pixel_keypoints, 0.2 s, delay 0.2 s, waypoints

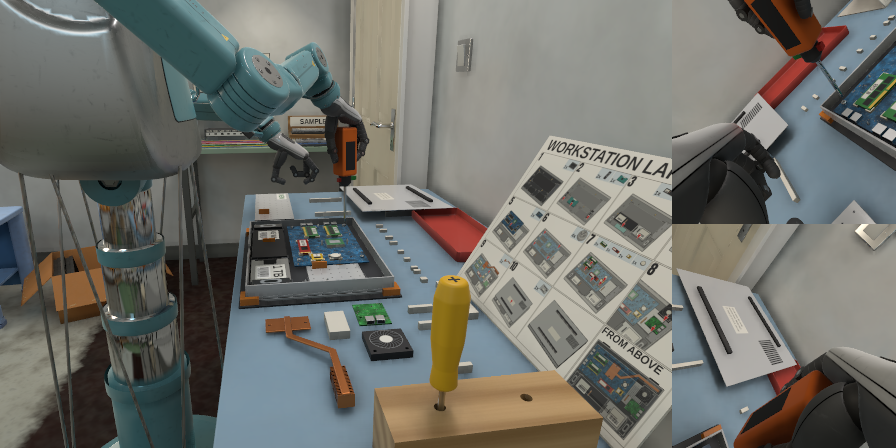R 20 -155 1034, 2 95 30, 80 -19 57, 36, tips 15 19 124, 20 70 125, 4 71 125. L -107 -99 1177, 0 96 30, -100 2 -7, 28, tips 16 -17 107, 16 -77 107, 6 -44 74. Base. Camera 348, 0 -95 -30

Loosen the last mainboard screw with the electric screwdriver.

R506296456500382461514380454t502529492i500481494m501490497 L457371500451442499466441499t500500500i500500500m500500500 B500501500
